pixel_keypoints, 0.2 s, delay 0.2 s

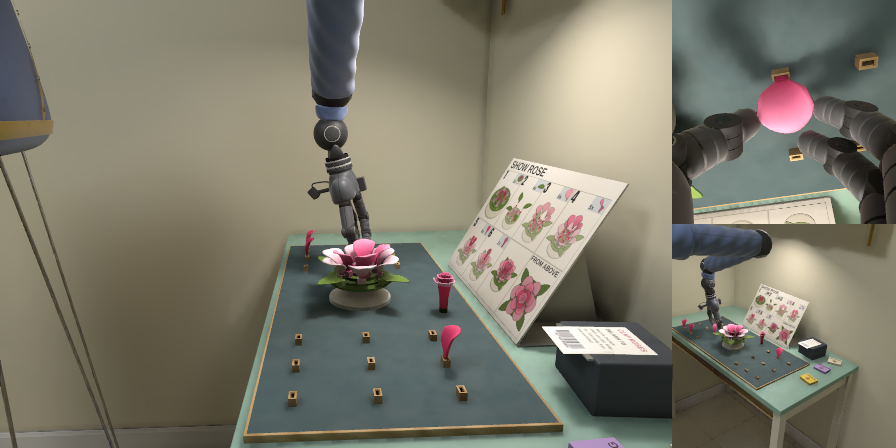R 54 45 1085, 25 94 23, 19 -29 94, 35, tips 0 -30 176, 15 32 178, -15 23 177. Base. Camera 1174, -2 -97 -23

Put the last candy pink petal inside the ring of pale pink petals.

R510427485522504496521497484t500506498i500492498m500500500 B500500500
